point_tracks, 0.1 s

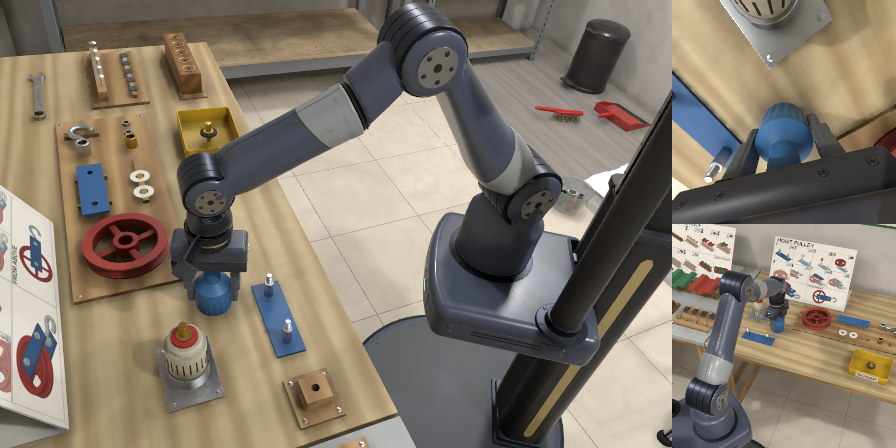R -200 110 910, -10 73 67, -99 -3 -12, 57. Base. Camera 1543, 10 -73 -67
0: (208.6, 238.1, 0.829)
1: (236.3, 291.1, 0.915)
2: (187.9, 290.2, 0.906)
base: (0.000, 0.000, 0.000)

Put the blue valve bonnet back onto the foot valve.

0: (208.2, 235.6, 0.826)
1: (233.1, 288.5, 0.912)
2: (190.7, 288.5, 0.903)
